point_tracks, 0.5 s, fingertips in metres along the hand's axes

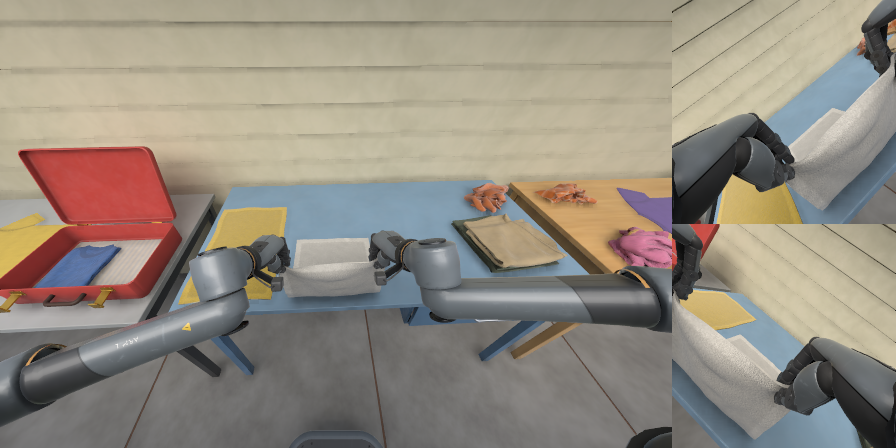R 103 97 588, -12 59 80, -25 -79 55, 0, tips 15 37 124, 24 50 125, 6 50 125, -13 48 121. L -136 105 577, 11 58 81, -16 81 -56, 0, tips 17 -37 124, 24 -54 125, 6 -52 127, -13 -47 121. Base. Head 0 43. Camera 1507, 0 -73 -68
0: (388.3, 234.8, 0.493)
1: (375.6, 263.4, 0.583)
2: (373.0, 256.6, 0.594)
3 thumb: (0.015, 0.037, 0.124)
4 index: (0.024, 0.050, 0.125)
5 middle: (0.006, 0.050, 0.125)
6 ring: (-0.013, 0.048, 0.121)
10: (265.0, 239.7, 0.480)
11: (281.0, 267.4, 0.571)
12: (283.2, 260.3, 0.582)
13 thumb: (0.017, -0.037, 0.124)
14 index: (0.024, -0.054, 0.125)
15 middle: (0.006, -0.052, 0.127)
16 ring: (-0.013, -0.047, 0.121)
base: (0.000, 0.000, 0.000)
head: (0.000, 0.750)

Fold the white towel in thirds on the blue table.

0: (388.3, 234.9, 0.493)
1: (375.6, 263.5, 0.583)
2: (373.0, 256.8, 0.594)
3 thumb: (0.020, 0.068, 0.110)
4 index: (0.022, 0.032, 0.116)
5 middle: (0.006, 0.039, 0.120)
6 ring: (-0.012, 0.049, 0.121)
10: (265.0, 239.6, 0.480)
11: (281.0, 267.4, 0.571)
12: (283.2, 260.3, 0.582)
13 thumb: (0.020, -0.067, 0.110)
14 index: (0.022, -0.035, 0.116)
15 middle: (0.006, -0.040, 0.120)
16 ring: (-0.013, -0.048, 0.121)
